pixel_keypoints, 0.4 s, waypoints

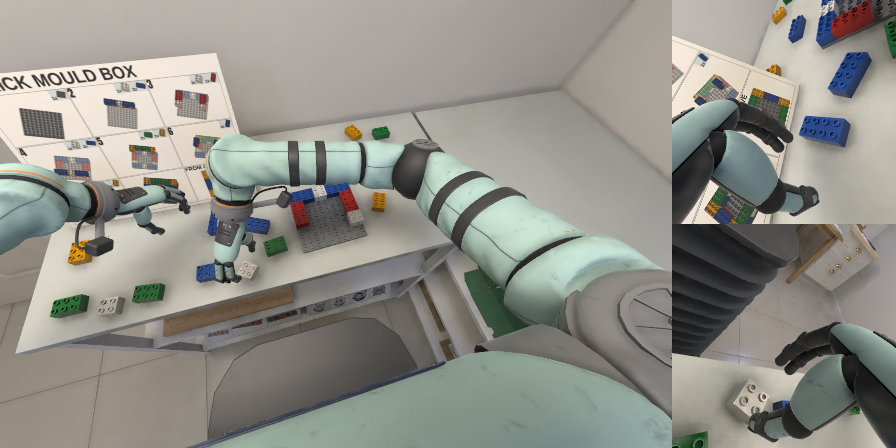R -183 76 481, -4 48 88, -36 81 -46, 50, tips 12 8 104, 20 70 105, 6 71 106. L -335 -10 496, -4 48 87, -50 75 -44, 46, tips 13 -10 104, 20 -69 105, 6 -69 106. Base. Head -15 53. Camera 529, 4 -49 -87

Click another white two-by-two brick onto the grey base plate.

R385522515414539509398582515t500500500i500500500m500500500 L297436501322512498350472503t500501500i500500500m500500500 B500500500
